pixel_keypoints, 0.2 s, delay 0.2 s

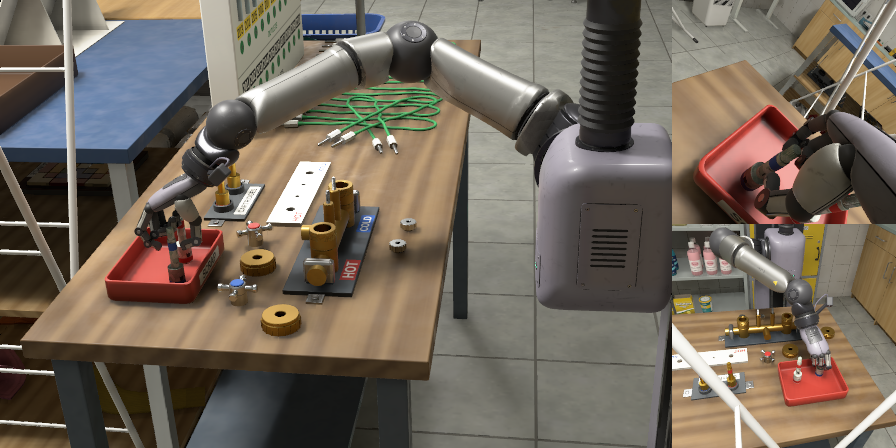R -235 38 1392, 4 97 25, -99 2 11, 16, tips 14 20 91, 14 59 92, 5 37 57, -8 34 51. Base. Camera 1495, -6 -89 -44

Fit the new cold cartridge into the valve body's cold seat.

R327395494348519493320520494t500500499i500501500m500500504r500499505 B500500500
